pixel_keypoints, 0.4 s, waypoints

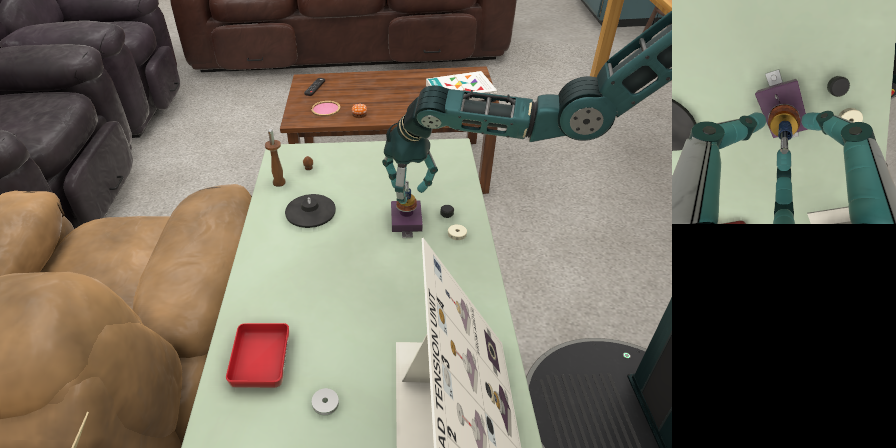R 160 -80 1241, 8 76 65, 64 46 -62, 49, tips 0 -33 153, 28 16 153, -28 16 152. Base. Camera 844, -7 -76 -65

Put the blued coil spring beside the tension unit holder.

R570382504558440505581461502i500500500m500500500 B500500500
